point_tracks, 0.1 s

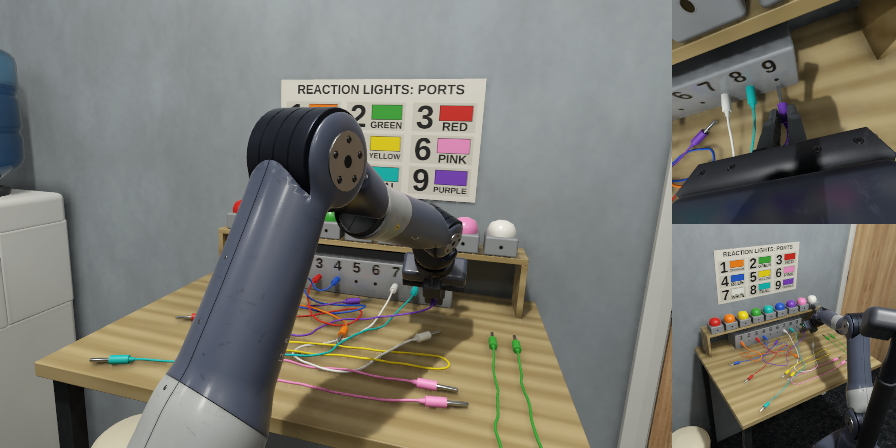R 196 146 881, 17 61 78, 96 9 -28, 13. Base. Camera 1175, 3 -98 -20
0: (433.4, 264.0, 0.788)
1: (424.8, 294.9, 0.886)
2: (441.4, 297.2, 0.877)
base: (0.000, 0.000, 0.000)

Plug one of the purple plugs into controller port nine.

0: (433.8, 263.9, 0.790)
1: (428.3, 295.2, 0.886)
2: (438.4, 296.6, 0.881)
